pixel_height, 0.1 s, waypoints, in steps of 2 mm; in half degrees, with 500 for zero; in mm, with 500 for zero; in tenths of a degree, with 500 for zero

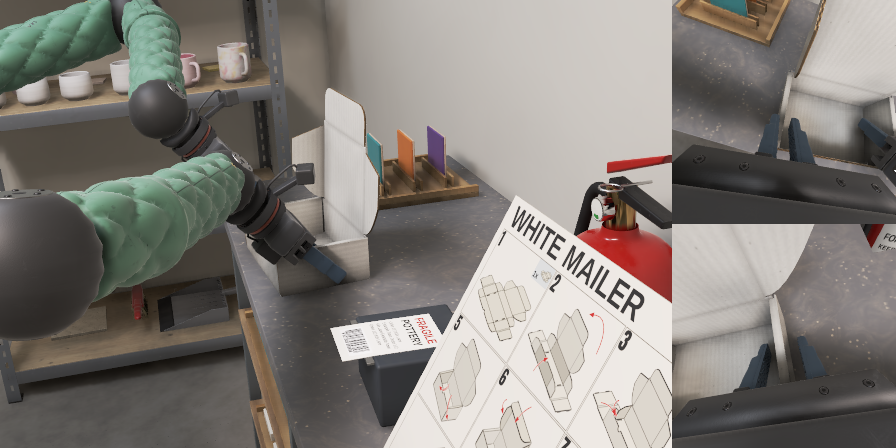R -43 502 1147, 64 73 23, 33 1 -94, 38. L -155 438 1317, 63 75 22, 33 1 -94, 15. Base. Camera 1331, -3 36 93, 100 7 0

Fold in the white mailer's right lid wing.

R328262418501500499506 L277207430499501500515 B500500500
